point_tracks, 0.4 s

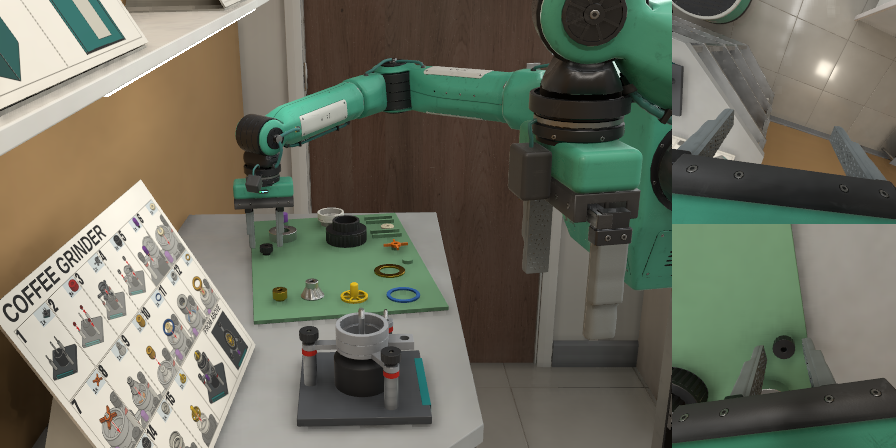R -135 32 1519, 2 94 35, -100 5 -9, 41. L 177 49 609, 3 94 34, 13 33 -93, 110. Camera 1457, -3 -94 -34
0: (262.0, 179.9, 1.477)
1: (280.9, 238.6, 1.521)
2: (249.0, 240.2, 1.516)
10: (575.8, 133.9, 0.569)
11: (601.7, 323.6, 0.548)
12: (532.9, 255.0, 0.670)

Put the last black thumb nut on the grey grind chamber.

0: (262.2, 183.3, 1.480)
1: (281.1, 241.8, 1.524)
2: (249.3, 243.4, 1.519)
10: (576.0, 133.6, 0.568)
11: (601.9, 323.3, 0.548)
12: (533.0, 254.8, 0.669)
